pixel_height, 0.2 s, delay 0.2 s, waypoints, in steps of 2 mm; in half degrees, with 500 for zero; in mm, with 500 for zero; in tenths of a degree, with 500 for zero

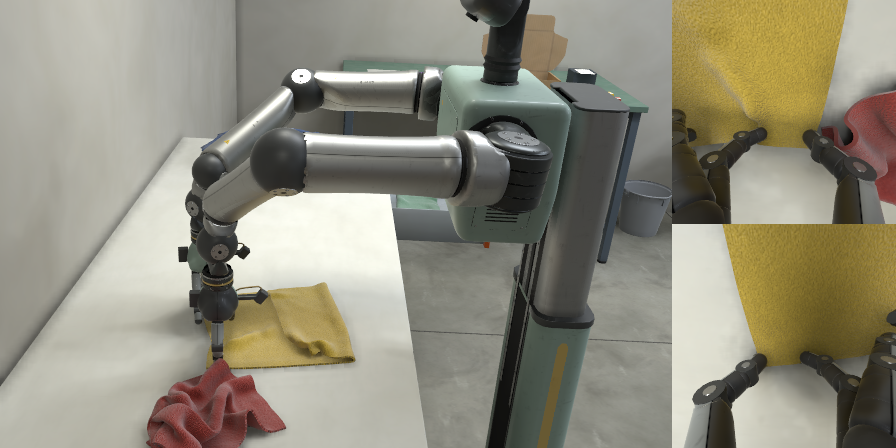R -253 805 1347, 0 100 0, 22 0 -98, 37, tips 0 -29 145, 23 100 131, 0 26 146, -23 103 129. L -197 804 1155, -1 100 0, 12 0 -99, 40, tips 0 31 145, 23 -102 129, 0 -27 146, -23 -102 129. Base. Camera 1625, 2 41 91, 100 -5 0

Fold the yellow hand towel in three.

R206300408500500500487t500508500i500502498m500493500r500500500 L218349409499500500489t500492500i500500500m500505501r500500500 B500500500
